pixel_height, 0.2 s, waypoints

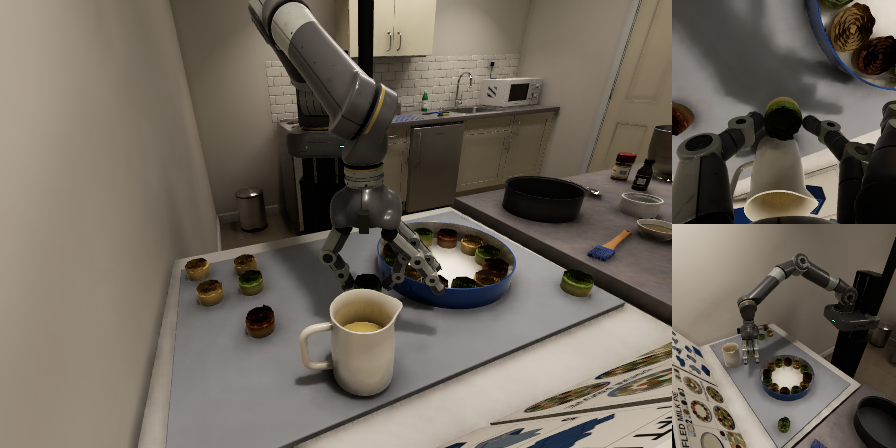R 44 329 461, 4 100 -1, 99 -4 -12, 48, tips 0 -37 176, 30 118 163, 0 34 178, -30 115 165. Base. Camera 435, -2 43 90, 100 4 0

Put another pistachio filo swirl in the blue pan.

R379258124500497501485t500503499i500496503m500495499r500500500 B500500500
